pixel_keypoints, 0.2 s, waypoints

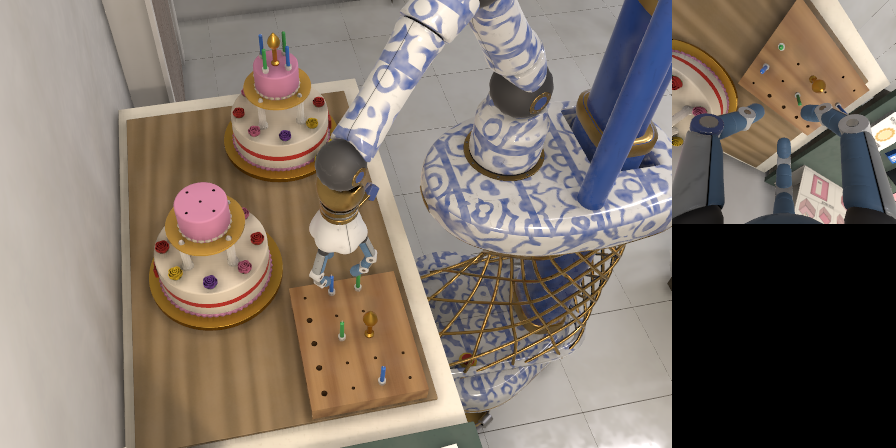R 1 74 1208, -2 63 78, 40 72 -57, 47, tips 0 -34 146, 26 15 146, -26 15 146. Base. Camera 1217, 0 -61 -79

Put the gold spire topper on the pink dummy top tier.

R528532506518574504532612509t500505499i496497499m504498499 B500500500
